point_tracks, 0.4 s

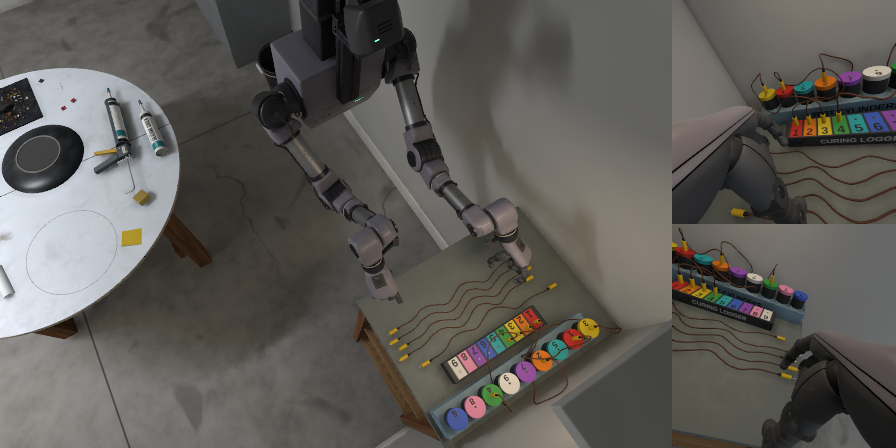R 167 192 1243, 23 26 94, 31 89 -32, 43, tips 15 7 120, 24 87 122, 5 44 74, -11 40 66, -27 37 59. L 521 149 1263, -11 61 78, -84 -47 26, 44, tips 15 -6 121, 24 -86 122, 5 -43 74, -11 -40 66, -27 -38 59. Base. Camera 1367, -1 -38 -92
0: (385.6, 281.5, 1.130)
1: (386.4, 276.5, 1.253)
2: (393.8, 296.2, 1.233)
3: (0.015, 0.007, 0.120)
4: (0.024, 0.087, 0.122)
5: (0.005, 0.044, 0.074)
6: (-0.011, 0.040, 0.066)
7: (-0.027, 0.037, 0.059)
10: (521.6, 249.3, 1.170)
11: (493.9, 266.1, 1.272)
12: (513.5, 276.4, 1.255)
13: (0.015, -0.006, 0.121)
14: (0.024, -0.086, 0.122)
15: (0.005, -0.043, 0.074)
16: (-0.011, -0.040, 0.066)
17: (-0.027, -0.038, 0.059)
base: (0.000, 0.000, 0.000)

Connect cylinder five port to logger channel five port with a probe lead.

0: (397.9, 288.8, 1.148)
1: (387.5, 288.5, 1.270)
2: (395.6, 308.4, 1.246)
3: (0.015, 0.005, 0.122)
4: (0.024, 0.087, 0.123)
5: (0.005, 0.044, 0.073)
7: (-0.027, 0.038, 0.059)
10: (519.8, 247.6, 1.196)
11: (498.2, 256.1, 1.315)
12: (516.7, 268.0, 1.293)
13: (0.015, -0.005, 0.122)
14: (0.024, -0.088, 0.123)
16: (-0.012, -0.040, 0.065)
